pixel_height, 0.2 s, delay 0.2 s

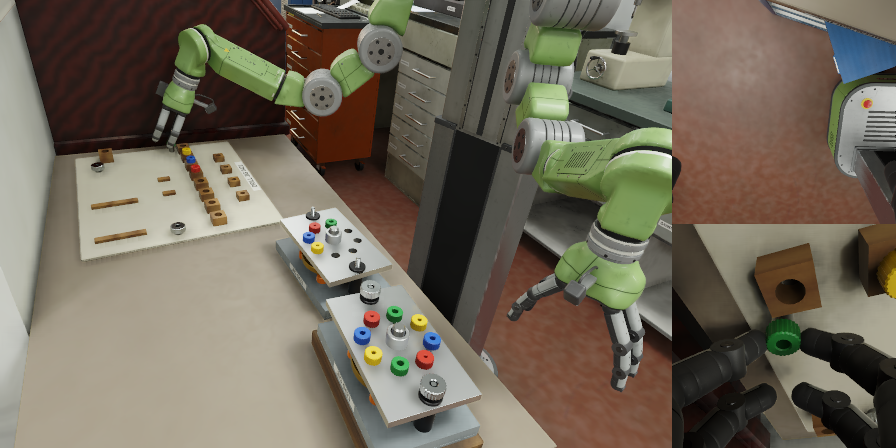R -407 474 1112, -41 91 -9, 21 0 -98, 17, tips 18 -16 146, 18 16 147, -18 12 145, -18 -13 145. L 350 447 449, 0 100 0, -64 0 77, 126, tips 18 74 147, 18 -74 147, -18 -74 147, -18 74 147. Base. Camera 520, 4 53 84, 100 -7 0

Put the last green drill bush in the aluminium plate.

R162131062500500500484t500516493i500477490m500482492r500518492 L569338073500500500500 B500500500
